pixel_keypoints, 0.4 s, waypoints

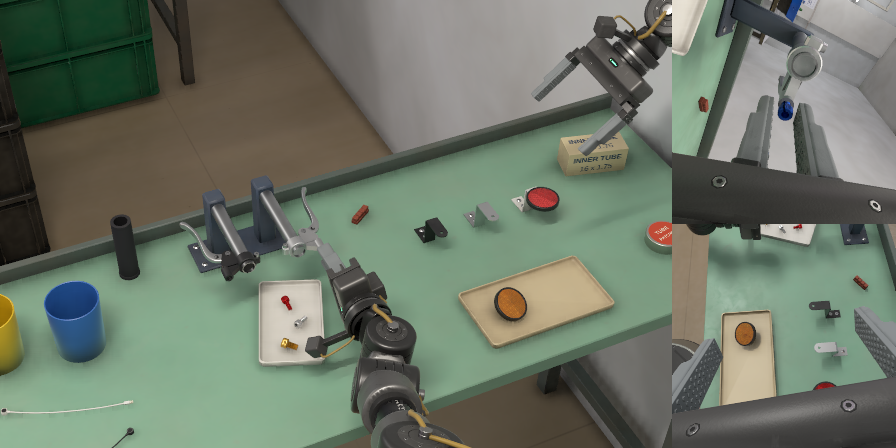R 335 -154 1646, -69 66 28, -47 -71 52, 110. L -12 52 1696, -40 -59 70, -21 -69 -69, 19. Camera 1305, 0 -73 -68

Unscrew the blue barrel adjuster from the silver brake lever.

R787257500 L524625500499535504484563495
